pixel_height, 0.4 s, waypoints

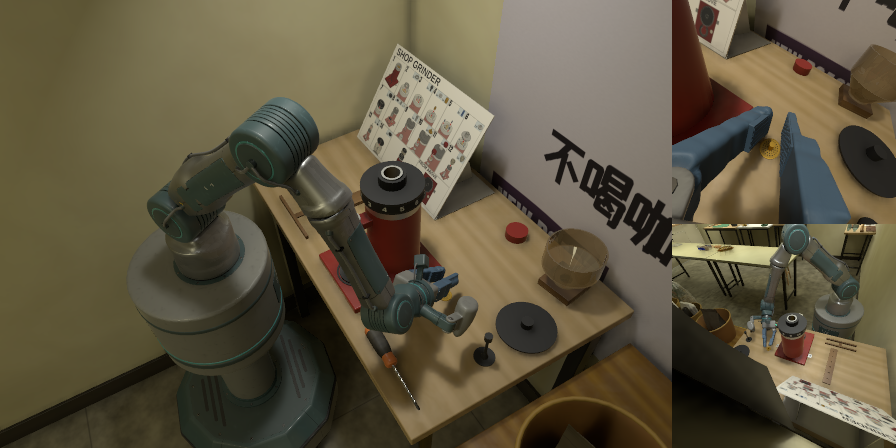R 160 924 680, 59 50 63, 75 -4 -66, 16. Base. Camera 980, -7 73 68, 100 10 0

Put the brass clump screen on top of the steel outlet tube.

R450280051500501500500 B500500500
